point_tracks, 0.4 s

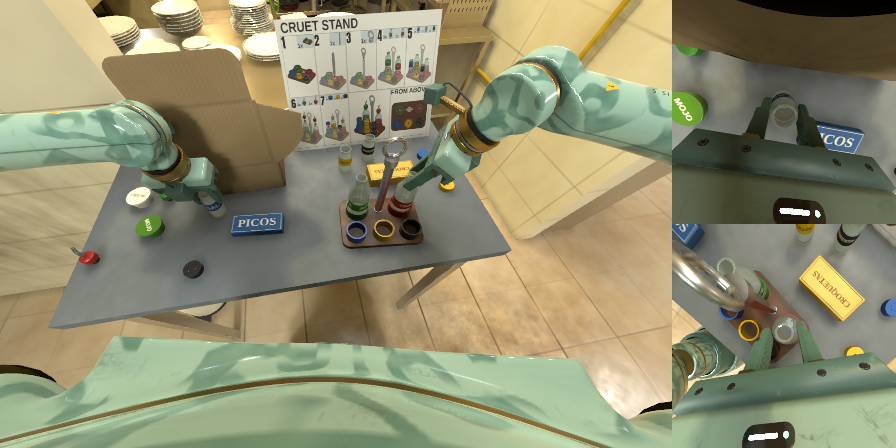R 159 -95 457, -36 31 88, 45 -77 46, 34. L -293 -59 516, -1 33 94, 100 -7 4, 35. Base. Camera 470, 0 -51 -86
0: (463.9, 138.7, 0.352)
1: (408.7, 185.5, 0.445)
2: (416.5, 167.6, 0.470)
10: (172.8, 168.1, 0.402)
11: (219.9, 196.5, 0.517)
12: (195.7, 198.0, 0.515)
base: (0.000, 0.000, 0.000)

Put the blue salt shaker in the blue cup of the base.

0: (481.7, 78.0, 0.316)
1: (417.7, 142.6, 0.409)
2: (425.5, 125.6, 0.434)
10: (189.8, 157.1, 0.365)
11: (234.2, 190.4, 0.479)
12: (212.9, 191.7, 0.478)
